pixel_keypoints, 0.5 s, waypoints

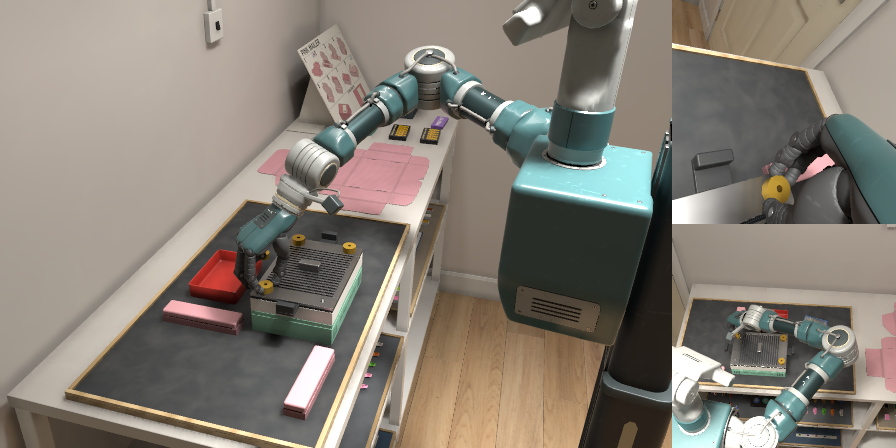R -123 103 1130, -1 88 48, -86 24 -45, 18, tips 15 29 124, 24 62 125, 6 62 125, -10 41 58, -21 40 53. Base. Camera 743, 2 -88 -48

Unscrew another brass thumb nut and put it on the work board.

R426495498433581499426591497t500516495i499492497m500493497r500500498l500501499 B500500500
